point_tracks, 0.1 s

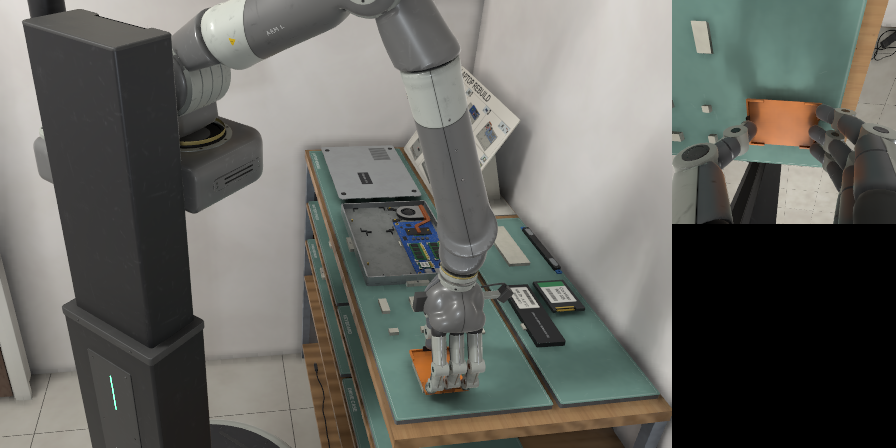R 182 235 1147, -6 83 56, 17 56 -81, 70, tips 0 -49 176, 30 50 178, 0 44 178, -30 50 178. Base. Camera 837, 5 -86 -51
0: (450.4, 305.8, 1.080)
1: (432.4, 339.9, 1.184)
2: (447.8, 377.5, 1.111)
3: (0.000, -0.049, 0.176)
4: (0.030, 0.050, 0.178)
5: (0.000, 0.044, 0.178)
6: (-0.030, 0.050, 0.178)
base: (0.000, 0.000, 0.000)

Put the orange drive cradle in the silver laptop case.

0: (444.9, 287.1, 1.089)
1: (431.1, 325.7, 1.186)
2: (443.8, 355.7, 1.125)
3: (0.000, -0.042, 0.175)
4: (0.030, 0.044, 0.178)
5: (0.000, 0.045, 0.178)
6: (-0.030, 0.045, 0.178)
